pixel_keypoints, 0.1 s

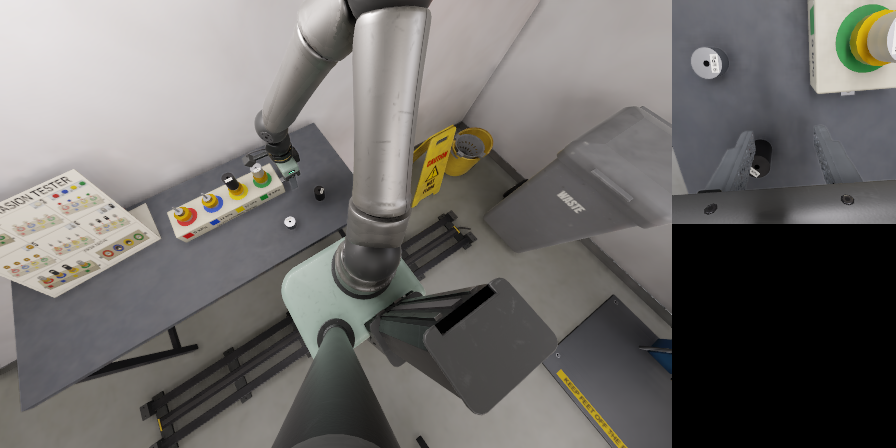R -152 -149 735, 0 37 93, -53 -79 31, 53. Base. Camera 756, 0 -37 -93

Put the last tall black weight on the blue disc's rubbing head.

R462402533472447529462424528 B500500500
